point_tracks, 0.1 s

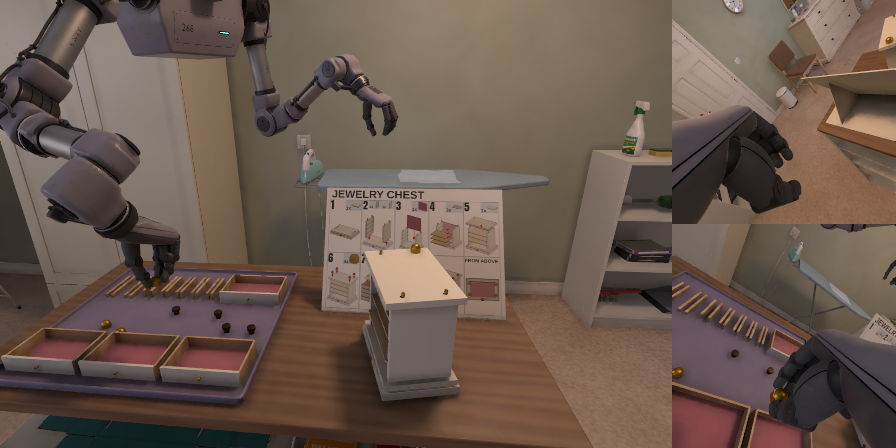R -337 99 702, 2 94 35, 34 -33 88, 12, tips 15 32 125, 22 59 125, 5 58 125, -12 43 56, -28 40 50. L 134 -285 1159, 14 93 35, -82 -8 56, 25, tips 15 -27 124, 22 -67 125, 5 -66 125, -13 -67 122, -32 -68 110. Base. Camera 1329, -2 -94 -35
0: (140.8, 215.4, 0.660)
1: (147.0, 280.4, 0.688)
2: (160.0, 272.5, 0.716)
3: (0.015, 0.032, 0.125)
4: (0.022, 0.059, 0.125)
5: (0.005, 0.058, 0.125)
6: (-0.012, 0.043, 0.056)
7: (-0.028, 0.040, 0.050)
10: (374.5, 89.1, 1.117)
11: (372.3, 130.6, 1.172)
12: (385.2, 129.8, 1.147)
13: (0.015, -0.027, 0.124)
14: (0.022, -0.067, 0.125)
15: (0.005, -0.066, 0.125)
16: (-0.013, -0.067, 0.122)
17: (-0.032, -0.068, 0.110)
base: (0.000, 0.000, 0.000)

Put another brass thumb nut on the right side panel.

0: (161.8, 209.8, 0.636)
1: (170.0, 275.9, 0.669)
2: (177.6, 270.8, 0.687)
3: (0.016, 0.044, 0.121)
4: (0.021, 0.052, 0.123)
5: (0.005, 0.053, 0.123)
7: (-0.027, 0.040, 0.051)
10: (374.5, 89.2, 1.117)
11: (372.2, 130.6, 1.172)
12: (385.2, 129.8, 1.147)
14: (0.022, -0.067, 0.126)
